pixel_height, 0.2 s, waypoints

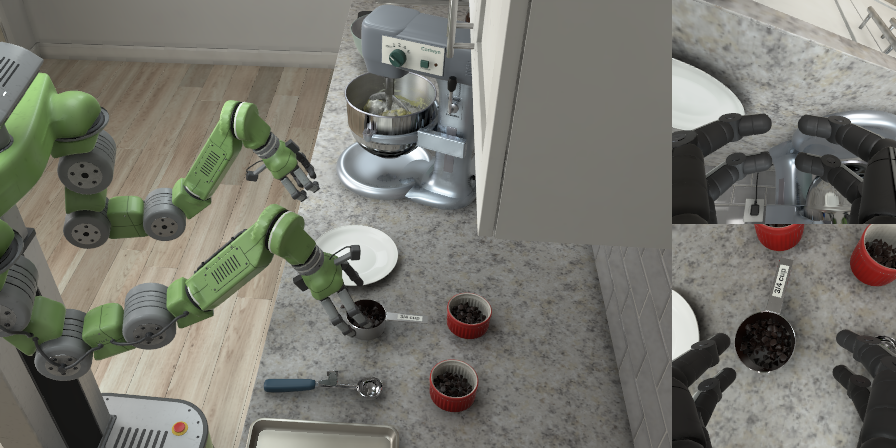R 5 1039 941, 52 85 6, 12 0 -99, 94, tips 18 -55 147, 18 55 147, -18 55 147, -18 -56 146. L -91 1037 1318, 56 82 10, -19 0 98, 20, tips 18 18 131, 18 -18 131, -18 -18 131, -18 18 131. Camera 1136, -2 66 75, 100 3 0

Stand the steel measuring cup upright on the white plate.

R358300089500498500501t500499500i500500500m500500500r500500500 L304177096500491500501t500500500i500500500m500500500r500500500
